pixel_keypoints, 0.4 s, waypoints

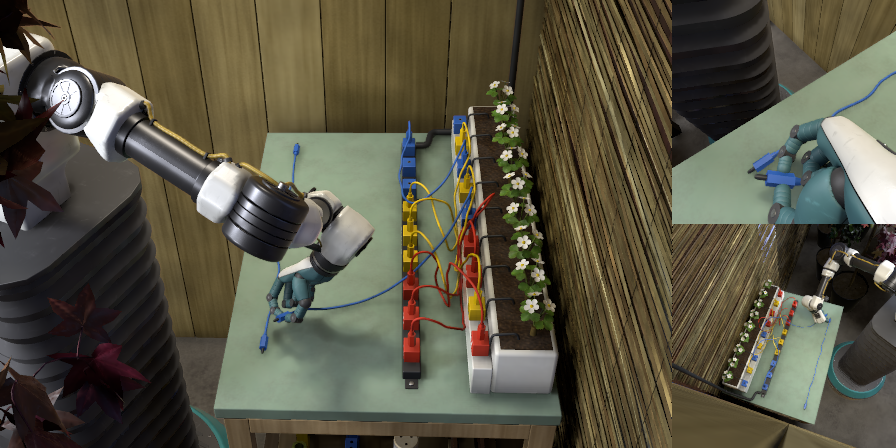R -93 179 1621, -25 96 11, -53 -22 82, 1, tips 17 34 107, 23 55 108, 7 45 63, -11 43 56, -22 42 51. Base. Camera 1242, -4 -76 -65

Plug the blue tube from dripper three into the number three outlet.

R463549502450644503446641500t503512493i498491495m500499500r500500500l500500500 B500500500
